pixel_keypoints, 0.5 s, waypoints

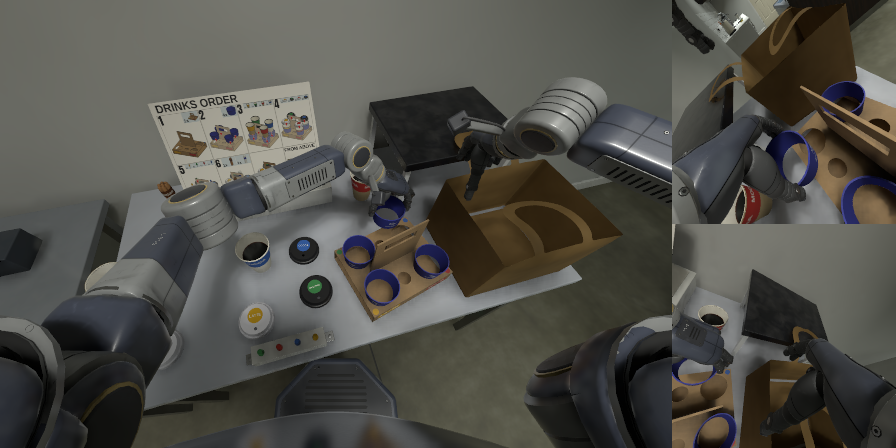R 279 -107 551, 0 56 83, 20 -81 55, 96, tips 15 -12 123, 23 106 124, 6 106 126, -10 40 66, -21 39 59. L 143 -42 701, -1 56 83, -97 20 -15, 83, tips 16 2 125, 23 -97 126, 6 -95 126, -10 -43 56, -22 -42 51. Base. Head 0 56. Camera 720, 0 -56 -83

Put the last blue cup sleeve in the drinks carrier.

R657350500t500499500i500500500m500500500r500500500l501500500 L582454549556500544585490540t500491502i500503501m500507500r500500500l500500500 B500500500
